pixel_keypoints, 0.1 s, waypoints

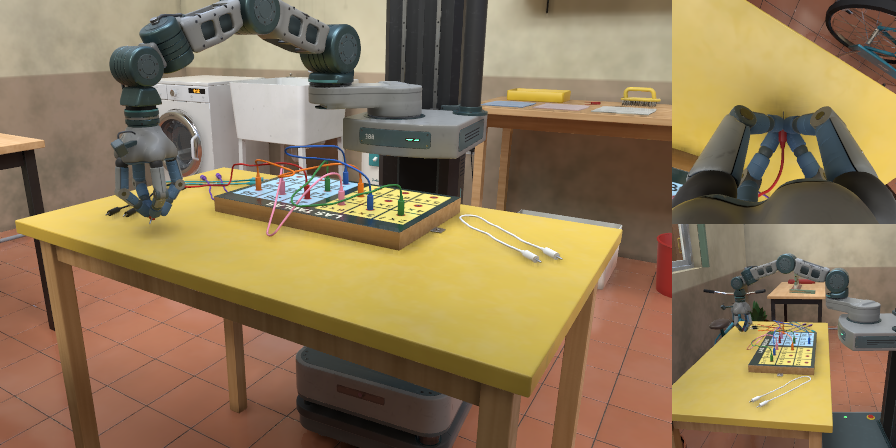R -347 -27 1090, 0 95 31, -62 -24 75, 9, tips 0 -13 153, 10 0 153, 0 16 156, -19 0 156. Base. Camera 349, -1 -95 -31

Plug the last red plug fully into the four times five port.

R310382500318477503315474497t500502499i496501498m499485492r517501491 B500500500
